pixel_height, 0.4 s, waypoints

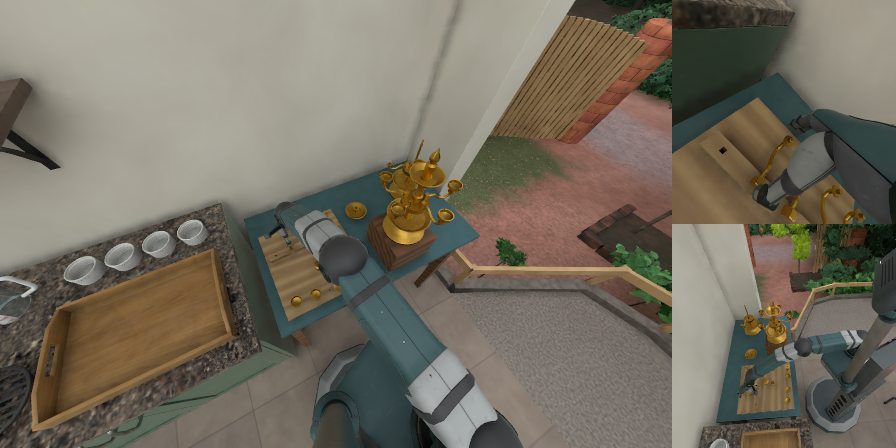R -212 812 480, 11 97 -20, -53 23 82, 96, tips 20 0 123, 22 119 118, 4 122 122. Base. Head 40 56. Camera 895, 0 83 56, 100 0 0

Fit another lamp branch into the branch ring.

R287241048500500500499t500500500i500500501m500499500
